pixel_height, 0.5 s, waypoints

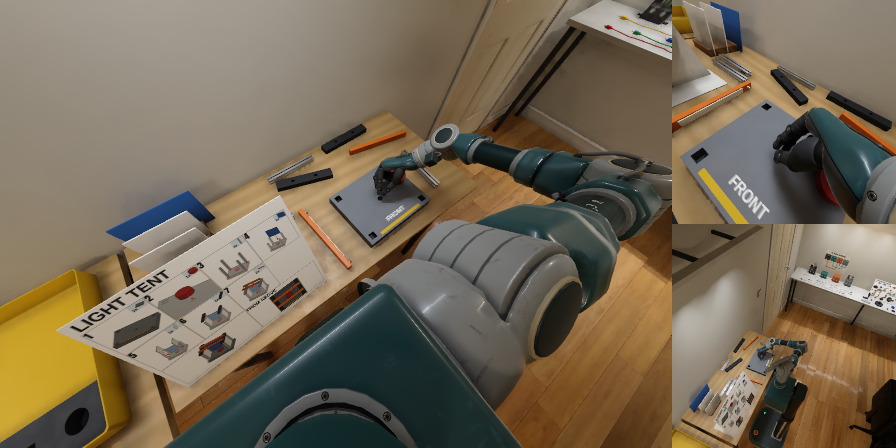R 146 590 412, -25 89 -39, -85 -1 52, 0, tips 15 40 125, 24 52 126, 6 55 125, -10 40 66, -21 39 60. Base. Head -35 63. Camera 662, 0 90 44, 100 0 0

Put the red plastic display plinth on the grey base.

R392174088498491500553t500470500i500531500m500529500r500500500l500500500 B500500500
